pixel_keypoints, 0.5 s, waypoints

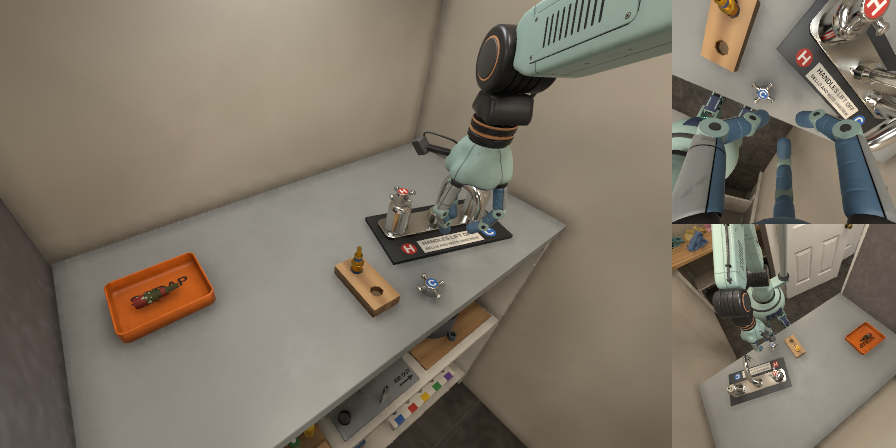R 205 -5 560, -5 76 65, 84 -32 44, 34, tips 0 -28 146, 21 12 146, -21 12 146. Base. Camera 490, 5 -76 -64

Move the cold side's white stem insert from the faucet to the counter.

R672313574634408596660417530t500506499i496498498m504497498
